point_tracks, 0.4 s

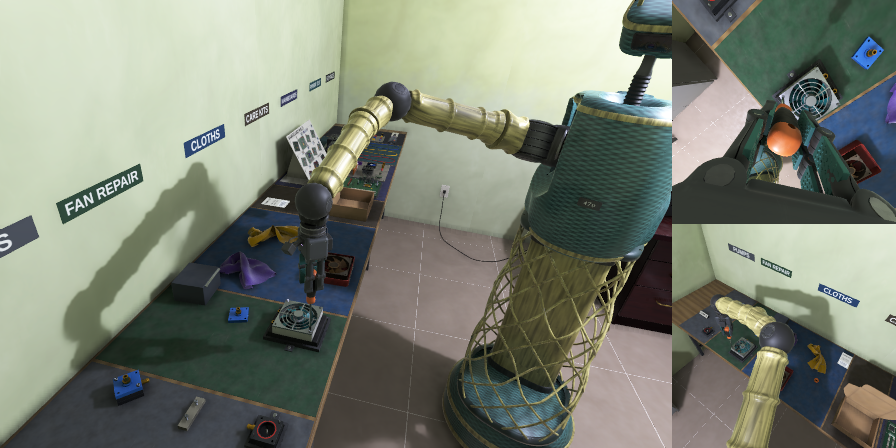R -65 148 1011, -6 87 48, -38 -46 80, 31. Base. Camera 858, 6 -87 -48
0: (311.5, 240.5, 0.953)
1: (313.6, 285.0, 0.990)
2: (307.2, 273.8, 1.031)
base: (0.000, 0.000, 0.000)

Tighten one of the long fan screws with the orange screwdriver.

0: (311.5, 240.3, 0.953)
1: (312.3, 281.2, 1.003)
2: (308.5, 277.1, 1.018)
